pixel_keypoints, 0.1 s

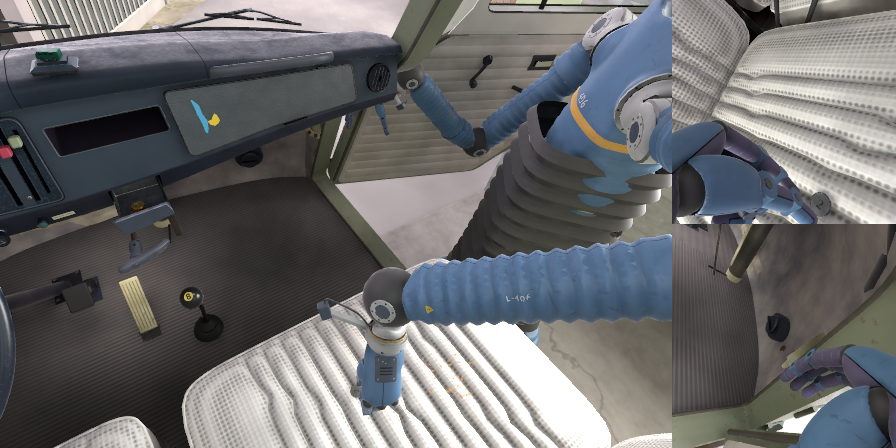R 114 -339 1339, -9 66 74, -96 -24 10, 116, tips 15 -27 139, 23 111 142, 6 111 142, -11 111 137. L 49 294 693, -11 47 88, -5 -88 47, 2, tips 17 -29 144, 15 -58 142, 6 -35 81, -9 -32 71. Camera 752, 9 -66 -74

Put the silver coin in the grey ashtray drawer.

R536310500550363500512350500 L539735524524733521526757518t498508499i499496501m500500500r500500500
